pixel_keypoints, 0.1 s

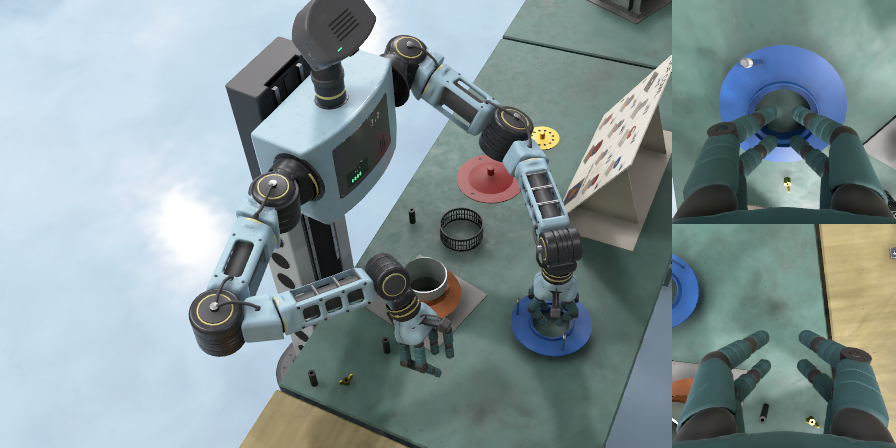R 189 259 1544, 44 75 49, -57 66 -49, 30, tips 18 -23 131, 19 23 131, -19 23 131, -19 -23 131. L 450 186 1688, 12 66 74, -97 -7 22, 14, tips 19 15 131, 19 -15 131, -19 -15 131, -19 14 131. Base. Camera 2292, -13 -66 -74

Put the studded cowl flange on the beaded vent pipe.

R572635500605684501589717499t500500500i500501500m500500500r500500500 L717591513703640512722643511t500500500i500500500m500500500r500500500 B500500500
